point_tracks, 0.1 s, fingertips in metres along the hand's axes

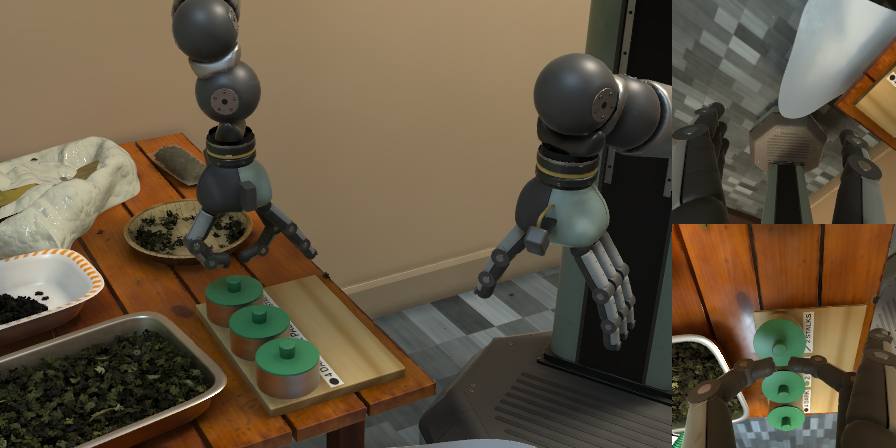R -126 50 1288, 0 89 46, 88 -22 41, 13, tips 0 -18 129, 23 94 136, 0 12 130, -23 93 137. L 226 84 1058, 0 89 46, -85 -24 47, 126, tips 0 76 145, 23 -74 147, 0 -74 147, -23 -74 147. Base. Camera 724, 0 -89 -46
0: (231.7, 177.3, 1.232)
1: (224.5, 265.2, 1.281)
2: (248.0, 259.3, 1.295)
3 thumb: (0.000, -0.018, 0.129)
4 index: (0.023, 0.094, 0.136)
5 middle: (0.000, 0.012, 0.130)
6 ring: (-0.023, 0.093, 0.137)
10: (561.8, 200.8, 1.002)
11: (486.4, 284.4, 1.092)
12: (618.3, 323.4, 1.023)
13 thumb: (0.000, 0.076, 0.145)
14 index: (0.023, -0.074, 0.147)
15 middle: (0.000, -0.074, 0.147)
16 ring: (-0.023, -0.074, 0.147)
base: (0.000, 0.000, 0.000)

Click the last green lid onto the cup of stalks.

0: (249.2, 141.9, 1.224)
1: (236.0, 233.1, 1.270)
2: (269.9, 224.9, 1.289)
3 thumb: (0.000, -0.026, 0.129)
4 index: (0.023, 0.098, 0.132)
5 middle: (0.000, 0.022, 0.130)
6 ring: (-0.023, 0.100, 0.132)
10: (561.7, 201.1, 1.002)
11: (486.3, 284.5, 1.092)
12: (618.1, 323.6, 1.023)
base: (0.000, 0.000, 0.001)
